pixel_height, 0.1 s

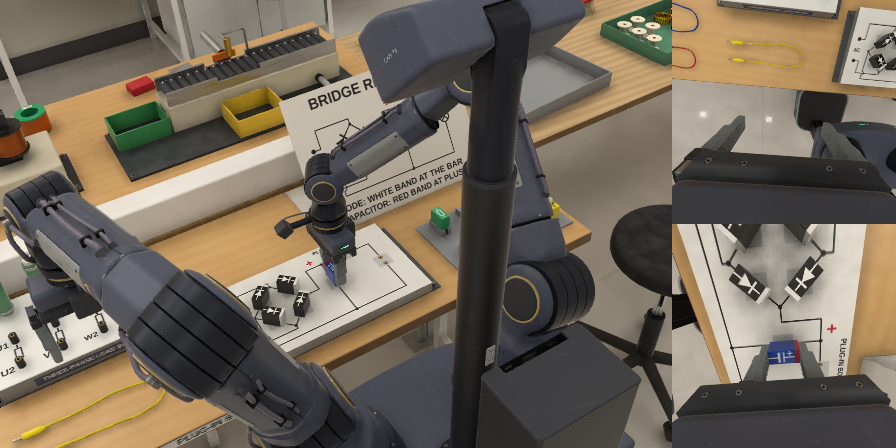R -77 966 983, 0 100 0, -49 0 87, 39. L -379 726 643, 0 100 0, 87 0 49, 110. Base. Camera 1015, -5 65 76, 100 8 0

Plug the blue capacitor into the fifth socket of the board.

R334274040500500500490 L099332290500500500500 B500500500
